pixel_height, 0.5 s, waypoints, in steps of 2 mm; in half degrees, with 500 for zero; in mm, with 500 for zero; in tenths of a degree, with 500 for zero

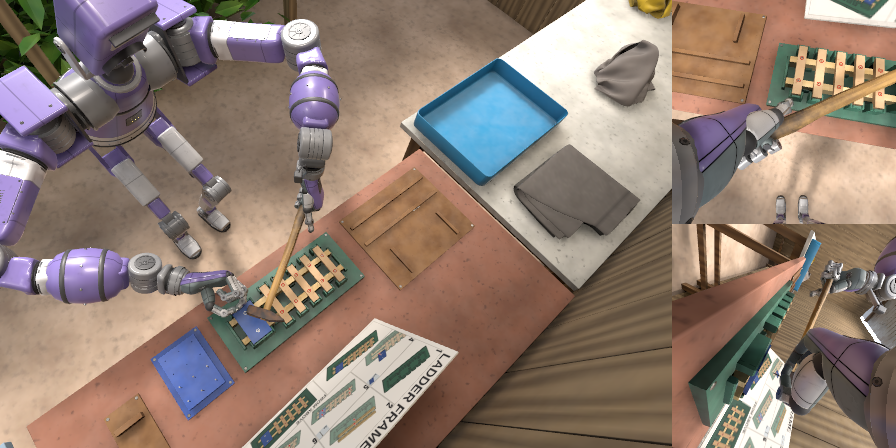R -152 889 189, 66 16 -74, 75 -4 66, 0, tips 17 40 106, 19 51 108, 6 44 67, -10 42 59. L -53 898 455, -68 72 -11, -72 -64 26, 0, tips 64 -97 79, 22 -38 63, 5 -41 52, -12 -41 47. Base. Camera 1770, 7 90 42, 100 -8 0

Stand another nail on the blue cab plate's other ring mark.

R245311434500499499500t501501500i501497498m500499501r500500501 L289210436498500500500t501501501i500499496m500496500r500499499 B500500500
